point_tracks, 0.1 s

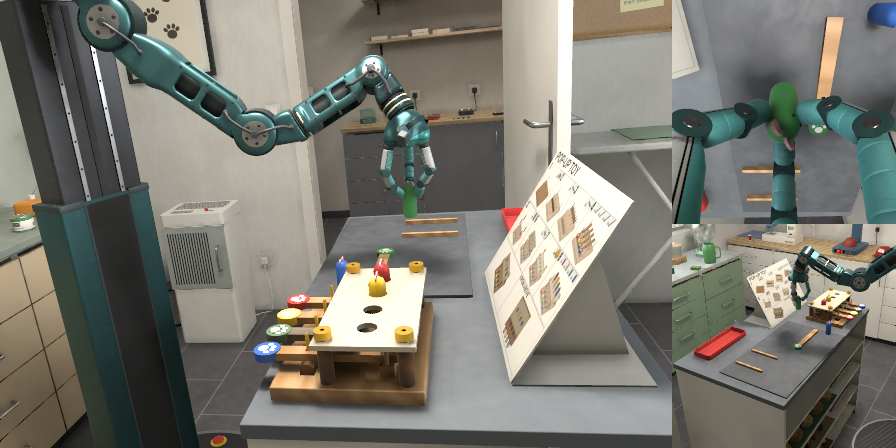R 151 -72 1137, 9 95 29, -76 -12 64, 23, tips 0 -21 152, 17 10 152, -17 10 152. Base. Camera 466, -10 -96 -28
0: (405.1, 130.0, 1.103)
1: (417.0, 189.1, 1.123)
2: (399.3, 187.4, 1.151)
3: (0.000, -0.021, 0.152)
4: (0.017, 0.010, 0.152)
5: (-0.017, 0.010, 0.152)
base: (0.000, 0.000, 0.000)

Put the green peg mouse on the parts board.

0: (409.8, 147.5, 1.150)
1: (418.7, 203.3, 1.177)
2: (407.0, 202.3, 1.193)
3: (0.000, -0.012, 0.148)
4: (0.008, 0.003, 0.147)
5: (-0.008, 0.004, 0.147)
